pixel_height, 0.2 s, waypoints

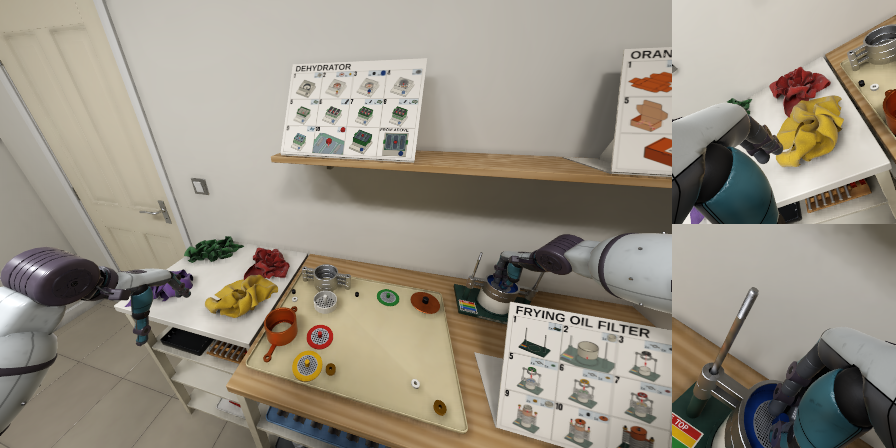R 595 555 609, 0 100 6, 23 -6 97, 5, tips 22 44 153, 34 71 155, 9 69 154. L -443 473 406, 0 100 0, -7 0 -100, 119, tips 21 14 152, 30 -130 154, 6 -130 154. Base. Camera 685, 0 47 88, 100 0 0

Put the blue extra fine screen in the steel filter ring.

R502281128500500500502t500499500i500501499m500501500 L164311212 B500500500
